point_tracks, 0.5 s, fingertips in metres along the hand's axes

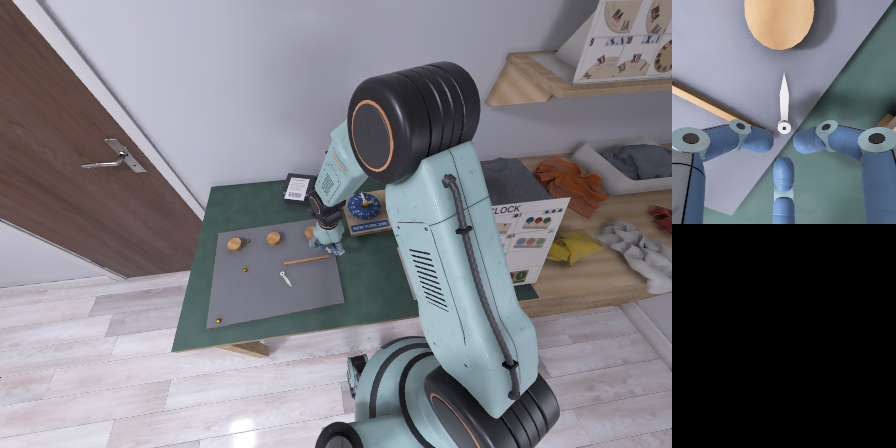R -22 78 777, 0 56 83, 98 -17 12, 20, tips 0 -18 132, 15 9 132, -15 9 132. Base. Head -7 56. Camera 733, 0 -56 -83
0: (327.7, 226.5, 0.677)
1: (322.9, 246.6, 0.774)
2: (334.1, 244.5, 0.779)
3 thumb: (0.000, -0.018, 0.132)
4 index: (0.015, 0.009, 0.132)
5 middle: (-0.015, 0.009, 0.132)
base: (0.000, 0.000, 0.000)
head: (-0.128, 0.973)

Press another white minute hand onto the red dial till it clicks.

0: (327.9, 228.3, 0.687)
1: (323.4, 247.8, 0.784)
2: (334.1, 245.8, 0.788)
3 thumb: (0.000, -0.017, 0.132)
4 index: (0.015, 0.009, 0.133)
5 middle: (-0.015, 0.009, 0.133)
